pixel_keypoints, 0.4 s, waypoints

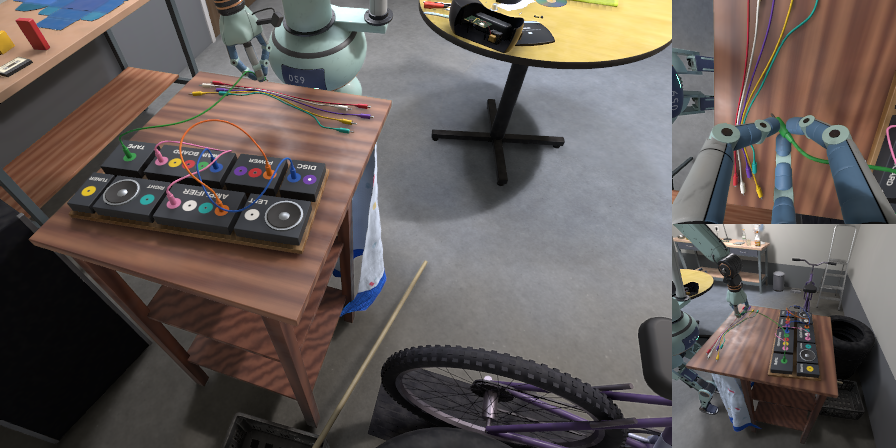R -183 -355 942, 22 62 75, -62 68 -38, 9, tips 0 -14 145, 11 6 146, -11 5 146. Base. Camera 1478, -5 -63 -77

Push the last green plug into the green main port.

R379185426403270420399276417t500502499i490498495m511498495 B500500500
